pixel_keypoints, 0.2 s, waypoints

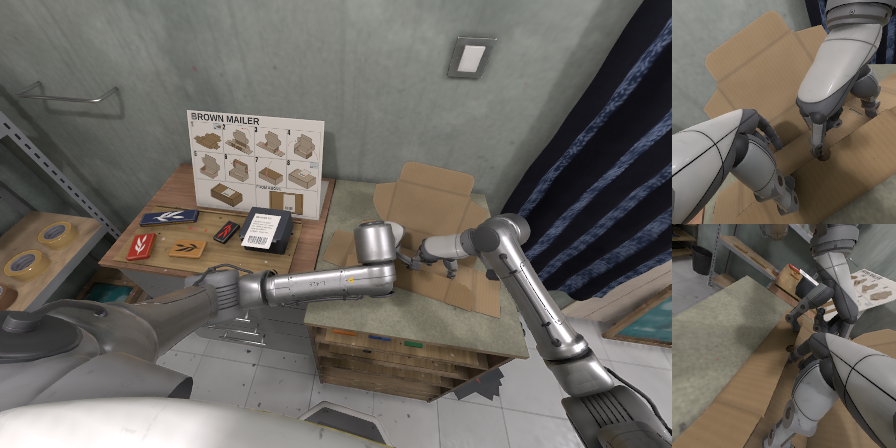R 251 131 748, 0 63 77, -94 -25 21, 74, tips 9 -11 132, 18 112 134, 7 47 80, -11 43 72. L 153 84 747, 9 61 78, -41 74 -53, 27, tips 15 -22 122, 17 -83 124, 6 -47 80, -10 -43 71. Base. Head 15 50. Camera 1540, 0 -64 -77

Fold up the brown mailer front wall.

R601538514603581512575570508t501505501i507485504m500500500r500500500 L558510477550561478556544473t500499502m500500500r500500500 B500500500
